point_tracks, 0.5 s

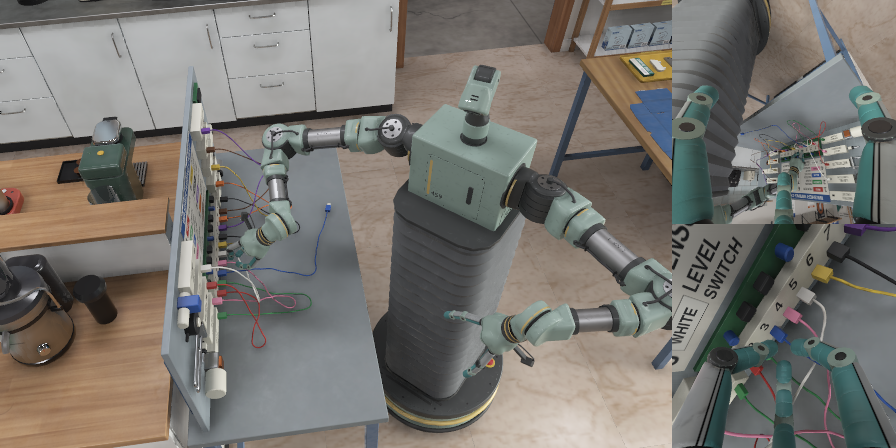R -308 105 1723, -64 44 62, 76 27 59, 18, tips 0 -16 146, 15 8 147, -15 9 147. L 330 282 1352, -38 32 87, -21 88 -42, 142, tips 0 82 147, 71 -41 147, -71 -41 147. Base. Camera 1491, -4 -67 -74
0: (257.3, 240.6, 1.648)
1: (230.5, 255.5, 1.712)
2: (241.1, 258.4, 1.734)
3: (0.000, -0.016, 0.146)
4: (0.015, 0.008, 0.147)
5: (-0.015, 0.009, 0.147)
10: (502.0, 331.2, 1.248)
11: (466.9, 371.9, 1.318)
12: (474.1, 307.3, 1.386)
13: (0.000, 0.082, 0.147)
14: (0.071, -0.041, 0.147)
15: (-0.071, -0.041, 0.147)
base: (0.000, 0.000, 0.000)

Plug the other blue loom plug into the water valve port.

0: (263.6, 234.1, 1.611)
1: (245.3, 241.8, 1.708)
2: (256.8, 246.0, 1.721)
4: (0.015, 0.008, 0.146)
5: (-0.016, 0.008, 0.146)
10: (502.0, 331.5, 1.248)
11: (466.9, 372.2, 1.318)
12: (474.1, 307.6, 1.386)
